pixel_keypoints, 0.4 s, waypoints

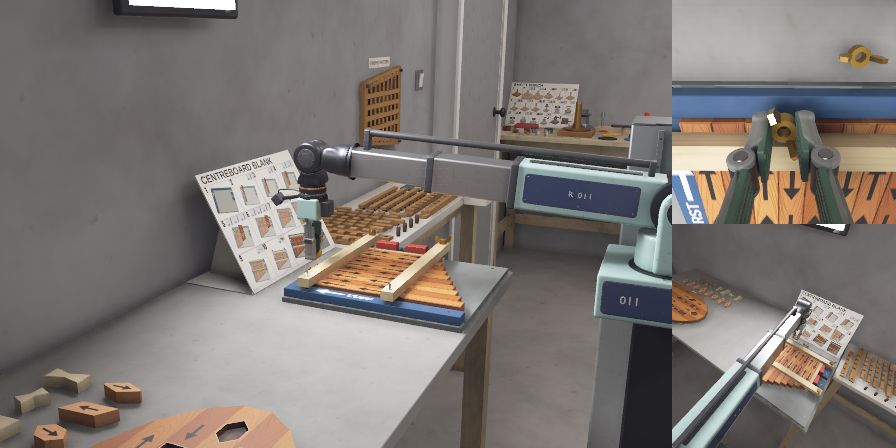R -53 65 1706, 0 97 26, 39 -24 89, 17. Base. Camera 1440, 0 -97 -26

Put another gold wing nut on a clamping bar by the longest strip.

R473469470475548472472543469 B500500500
